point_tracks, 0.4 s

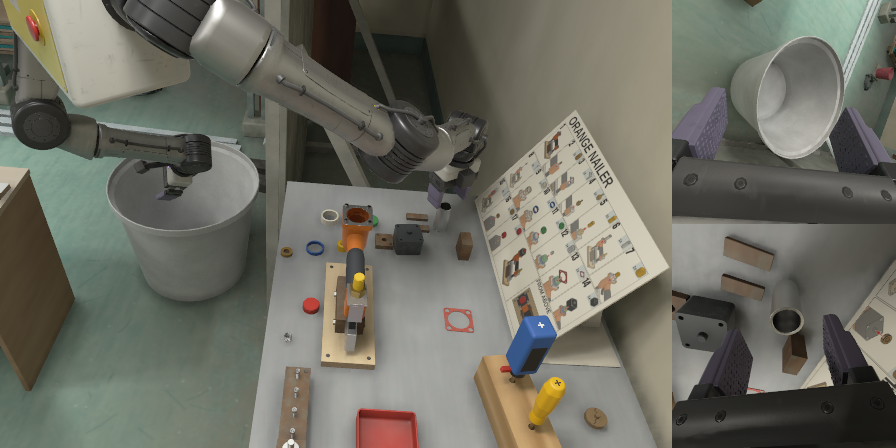R 254 -65 1269, -7 73 68, 88 -28 39, 65. L -438 -119 1420, -65 26 71, -13 -96 23, 94. Base. Camera 891, 8 -74 -67
0: (458.6, 151.3, 1.188)
1: (431.7, 199.4, 1.253)
2: (461.6, 189.8, 1.286)
10: (184.4, 160.4, 1.334)
11: (161.6, 155.3, 1.433)
12: (164.2, 197.7, 1.407)
base: (0.000, 0.000, 0.000)

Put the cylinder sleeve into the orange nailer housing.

0: (458.5, 153.1, 1.191)
1: (431.8, 201.1, 1.256)
2: (461.6, 191.3, 1.289)
10: (184.5, 160.4, 1.334)
11: (161.6, 155.4, 1.433)
12: (164.3, 197.8, 1.407)
